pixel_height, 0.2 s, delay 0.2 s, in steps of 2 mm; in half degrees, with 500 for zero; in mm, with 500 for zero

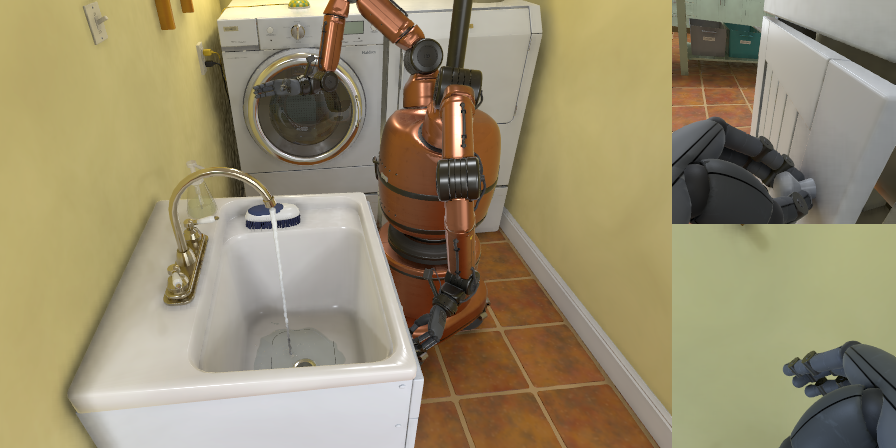R -222 413 1364, -42 -7 -90, -90 11 41, 81, tips 13 -10 103, 18 89 104, 3 90 105, -11 90 102. L 157 854 733, -85 53 -8, -10 0 100, 5, tips 13 -34 103, 17 -50 104, 3 -52 105, -11 -48 102. Camera 1483, -1 56 83, 100 2 0

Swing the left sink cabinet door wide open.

R268088535 L433341315500517500495t501494498i500507497m500503499r500499500
